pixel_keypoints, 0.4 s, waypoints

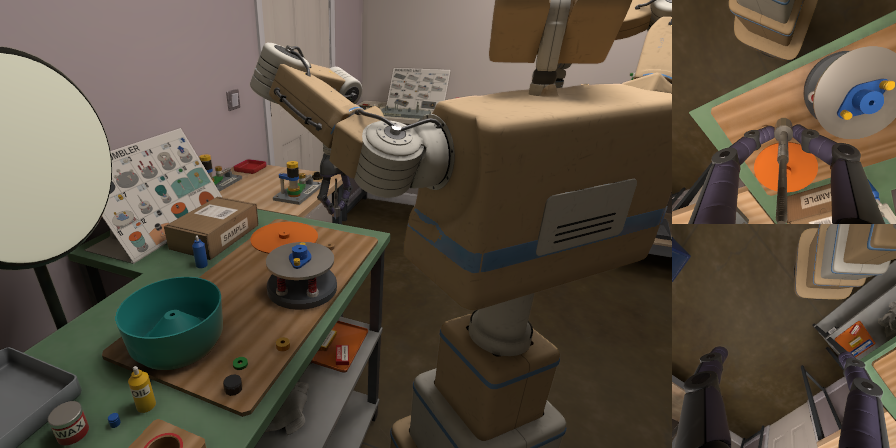R 553 -211 1167, 1 90 44, -93 18 -33, 126, tips 0 -74 146, 0 74 147. L 0 -44 1107, 1 90 45, -71 32 -62, 16, tips 0 16 146, 0 -16 146. Base. Camera 1495, -1 -90 -45

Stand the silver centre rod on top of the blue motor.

R708317502719379502678389502 L498407502496474506502471497t500485494i500523489 B523480587
